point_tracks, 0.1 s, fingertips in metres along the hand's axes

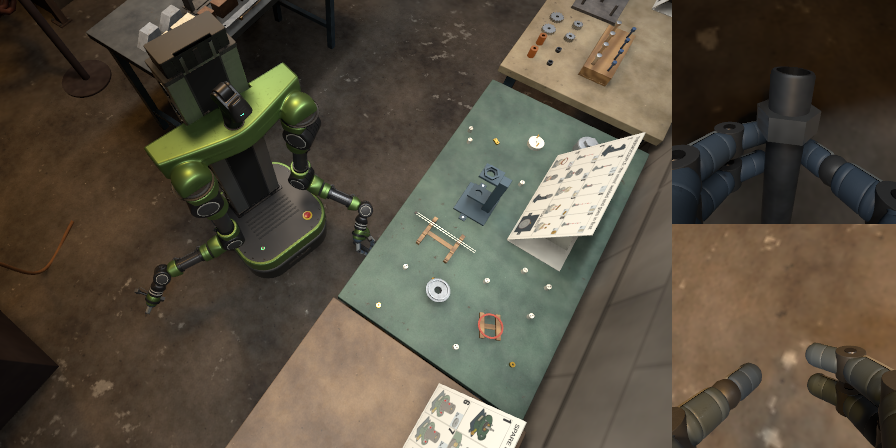R -874 377 1892, -48 42 77, 11 -84 53, 30, tips 0 -24 145, 12 23 146, -12 23 146. L 166 139 2033, 37 77 51, -82 53 -22, 16, tips 0 17 144, 12 -16 146, -12 -17 146. Base. Camera 2042, -2 -40 -92
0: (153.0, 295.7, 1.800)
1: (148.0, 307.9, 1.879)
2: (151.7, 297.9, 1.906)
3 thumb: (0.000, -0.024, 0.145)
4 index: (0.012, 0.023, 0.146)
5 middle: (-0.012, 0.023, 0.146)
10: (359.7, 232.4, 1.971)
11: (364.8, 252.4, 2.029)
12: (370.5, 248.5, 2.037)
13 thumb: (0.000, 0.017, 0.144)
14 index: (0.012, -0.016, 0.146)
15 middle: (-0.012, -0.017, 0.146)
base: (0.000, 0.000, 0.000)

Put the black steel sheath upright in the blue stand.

0: (153.0, 295.8, 1.800)
1: (148.0, 307.9, 1.879)
2: (151.7, 297.9, 1.906)
10: (359.4, 228.6, 1.975)
11: (366.8, 250.1, 2.010)
12: (370.4, 248.0, 2.014)
13 thumb: (0.000, -0.004, 0.135)
14 index: (0.012, 0.005, 0.137)
15 middle: (-0.012, 0.003, 0.137)
